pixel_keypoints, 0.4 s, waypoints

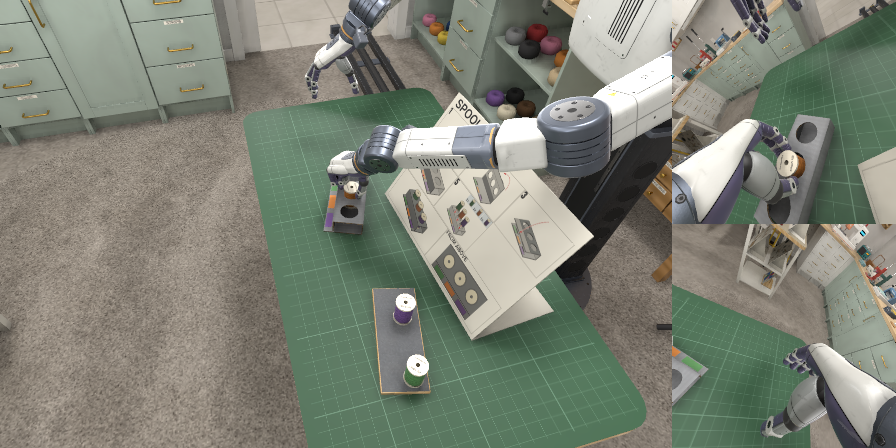R -3 -334 1115, 14 64 75, -99 3 16, 89, tips 15 -5 124, 21 99 126, 4 99 126, -12 99 122, -27 98 106. L 35 -85 1060, 1 63 77, 69 56 -47, 35, tips 14 -21 124, 24 -71 125, 6 -70 125, -10 -43 56, -22 -42 50. Base. Camera 1593, 0 -65 -76

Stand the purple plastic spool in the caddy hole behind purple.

R490233500520298499476303501t500499500i500500500m500501500r500500500l500501499 L514388500524457497504434504t501506500i500492500m500491500r500503508l501502507 B500500500
